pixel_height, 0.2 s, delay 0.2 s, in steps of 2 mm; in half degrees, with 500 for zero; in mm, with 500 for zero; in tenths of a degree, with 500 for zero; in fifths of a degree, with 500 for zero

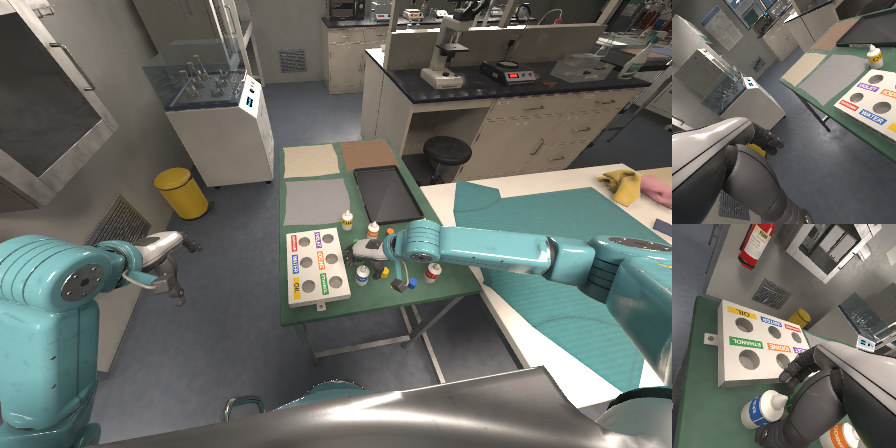R 76 554 304, 0 100 0, -81 0 58, 60, tips 15 10 124, 21 84 125, 4 84 125. L -298 408 217, 0 100 0, 14 0 -99, 96, tips 15 12 123, 21 -106 124, 4 -106 125. Base. Head -8 50. Camera 1428, 0 77 64, 100 0 0

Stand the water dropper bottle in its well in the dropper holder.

R362272425500500500501t500500500i500500500m500501500 E499500
